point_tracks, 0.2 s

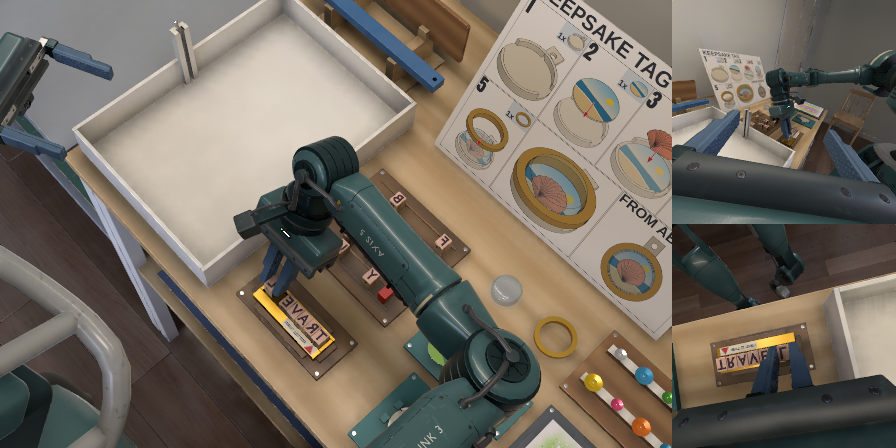R -80 74 1121, -33 67 66, -68 -66 33, 15. L -305 -136 1010, 94 35 -7, -34 84 -42, 110. Base. Camera 1092, 2 -45 -89
0: (301.5, 217.5, 1.041)
1: (282.7, 287.9, 1.115)
2: (265.3, 270.0, 1.127)
10: (-13.3, 74.9, 1.019)
11: (51.7, 152.7, 0.983)
12: (103.2, 66.6, 1.037)
base: (0.000, 0.000, 0.000)

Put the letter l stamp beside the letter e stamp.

0: (301.8, 220.8, 1.045)
1: (278.9, 286.3, 1.123)
2: (269.0, 276.0, 1.129)
